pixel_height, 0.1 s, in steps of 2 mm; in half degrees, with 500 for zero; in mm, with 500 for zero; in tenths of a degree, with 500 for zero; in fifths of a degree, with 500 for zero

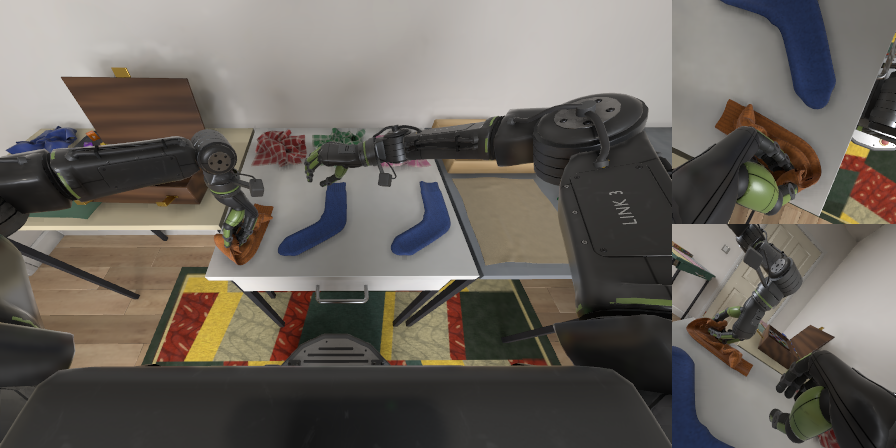R -50 429 443, -53 85 5, -84 -53 8, 21, tips 15 29 124, 21 65 125, 4 65 125, -12 65 122, -27 67 109. L -249 474 277, -39 69 -61, -37 -73 -58, 10, tips 15 -32 124, 21 -57 125, 4 -58 125, -13 -52 121, -27 -54 110. Base. Head 0 55. Camera 1292, 0 82 57, 100 0 0

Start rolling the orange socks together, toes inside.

R316179432500500500501t500500500i500500500m500500500r500500500l500500500 L234240409500497500498t500498499i500501500m500500500r500500500l500500500 B500500500 E499500
